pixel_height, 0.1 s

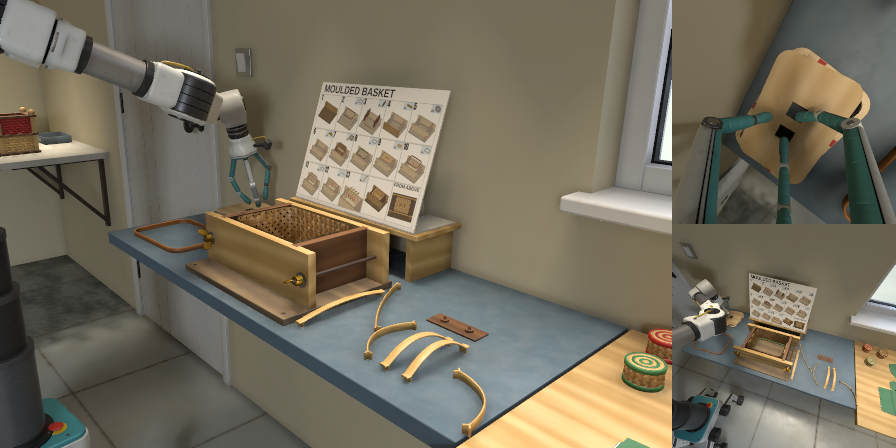R -233 427 1688, 19 96 19, -72 27 -64, 41, tips 0 -27 199, 23 14 199, -24 13 199. Base. Camera 483, 0 28 96, 100 0 0

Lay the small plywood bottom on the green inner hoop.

R256200051499492498501t500500500i500500500m500500500 B500500500
